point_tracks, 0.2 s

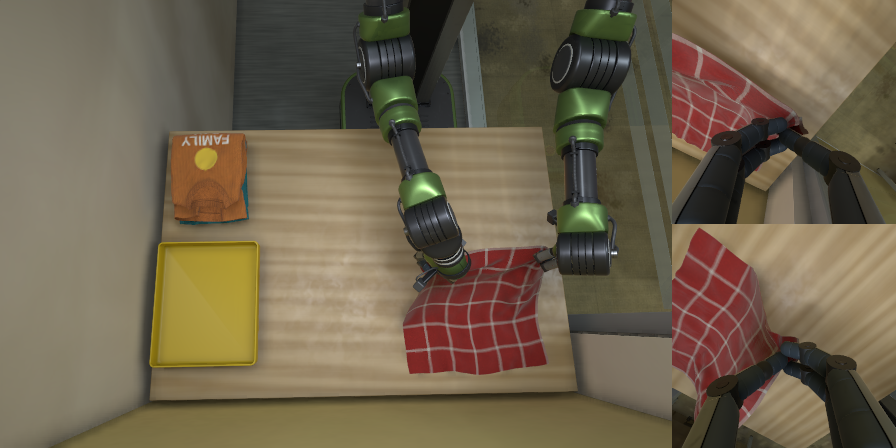R 211 92 928, -1 21 98, -74 -66 13, 0, tips 0 -5 142, 12 5 144, -12 5 144. L 468 72 939, -4 24 97, 88 -46 15, 0, tips 0 3 141, 12 -5 144, -12 -2 143. Base. Camera 1093, 1 -22 -97
0: (446.3, 257.8, 0.810)
1: (435.1, 268.3, 0.926)
2: (428.0, 262.1, 0.929)
3: (0.000, -0.005, 0.142)
4: (0.012, 0.005, 0.144)
5: (-0.012, 0.005, 0.144)
10: (578.8, 245.2, 0.823)
11: (550.2, 253.6, 0.941)
12: (543.0, 257.9, 0.938)
13: (0.000, 0.003, 0.141)
14: (0.012, -0.005, 0.144)
15: (-0.012, -0.002, 0.143)
base: (0.000, 0.000, 0.000)

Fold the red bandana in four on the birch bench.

0: (449.5, 255.9, 0.786)
1: (437.5, 266.9, 0.902)
2: (430.2, 260.6, 0.904)
3: (0.000, 0.008, 0.134)
4: (0.012, -0.006, 0.138)
5: (-0.012, -0.007, 0.138)
10: (586.5, 243.0, 0.798)
11: (556.1, 251.9, 0.916)
12: (548.7, 256.3, 0.913)
13: (0.000, -0.009, 0.134)
14: (0.012, 0.007, 0.139)
15: (-0.012, 0.006, 0.139)
